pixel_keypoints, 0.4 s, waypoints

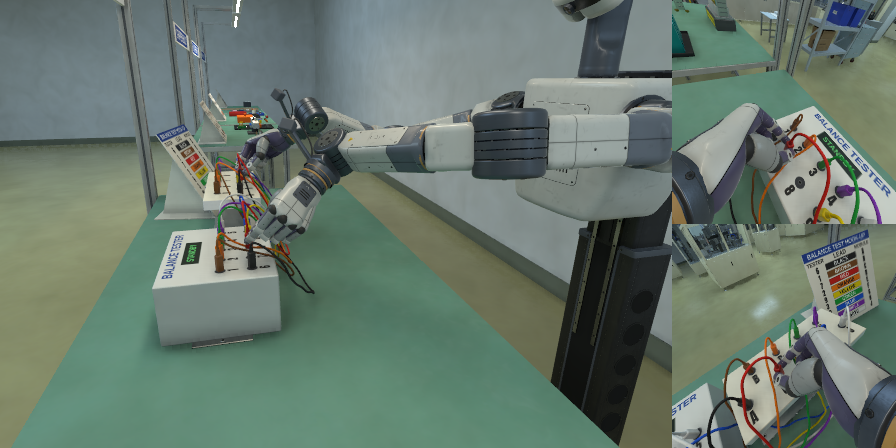R -235 -134 1070, -44 84 -31, -75 -16 64, 1, tips 15 35 124, 16 57 126, 7 45 64, -10 42 57, -22 41 52. L -150 21 760, -71 64 30, 3 -39 92, 1, tips 15 -35 124, 16 -57 125, 7 -45 64, -10 -42 57, -22 -42 52. Camera 421, 0 -95 -33

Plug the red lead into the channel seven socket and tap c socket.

R429368494406423496403422491t501507498i501493498m500500500r500500500l500500500 L462454514417516508416521514t501493498i501507498m500500500r500500500l500500500
